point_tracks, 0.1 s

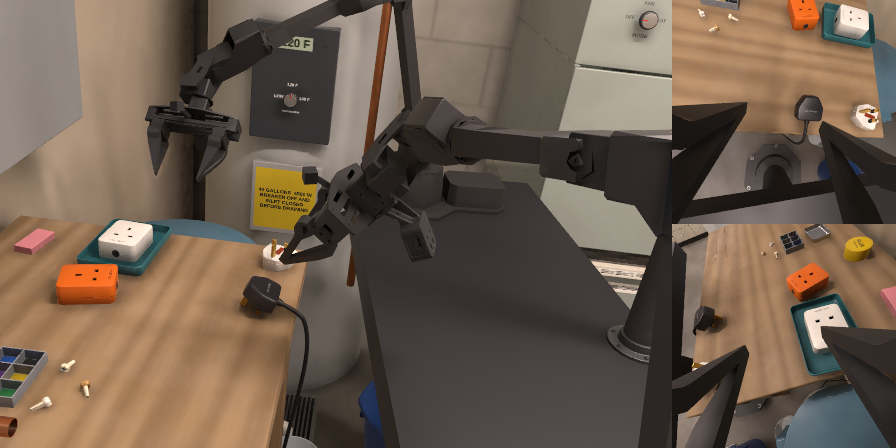R -246 -82 1016, -17 90 -40, -98 -15 9, 66. L -46 26 796, -66 60 45, 23 -41 88, 66. Camera 527, 10 -89 -45
0: (197.5, 107.4, 1.064)
1: (204.4, 174.7, 1.012)
2: (151.5, 166.9, 1.020)
10: (363.8, 182.9, 0.742)
11: (306.6, 229.8, 0.834)
12: (286.9, 260.6, 0.758)

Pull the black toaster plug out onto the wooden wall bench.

0: (199.0, 106.8, 1.065)
1: (205.7, 174.0, 1.013)
2: (153.2, 166.2, 1.021)
10: (363.7, 183.0, 0.742)
11: (306.5, 229.8, 0.834)
12: (286.9, 260.6, 0.758)
